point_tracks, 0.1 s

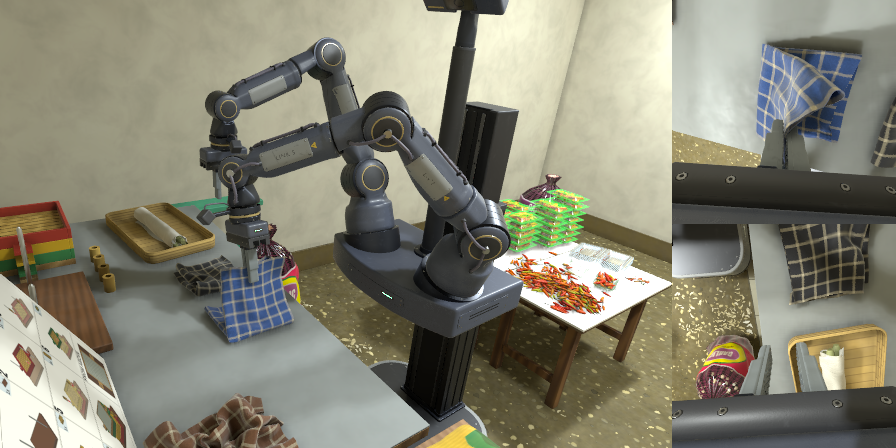R -291 -82 1236, -7 92 39, -80 19 -58, 25. L -179 111 1005, 8 98 19, -59 -11 80, 2. Base. Camera 1390, 7 -92 -39
0: (222.6, 146.8, 1.190)
1: (231.8, 190.6, 1.249)
2: (215.6, 193.1, 1.223)
10: (244.2, 219.8, 0.982)
11: (248.6, 274.0, 1.013)
12: (253.3, 276.1, 0.996)
base: (0.000, 0.000, 0.000)

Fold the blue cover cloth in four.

0: (222.6, 146.9, 1.190)
1: (231.7, 190.6, 1.249)
2: (215.6, 193.2, 1.223)
10: (237.9, 223.9, 1.005)
11: (244.6, 278.2, 1.026)
12: (248.6, 279.2, 1.010)
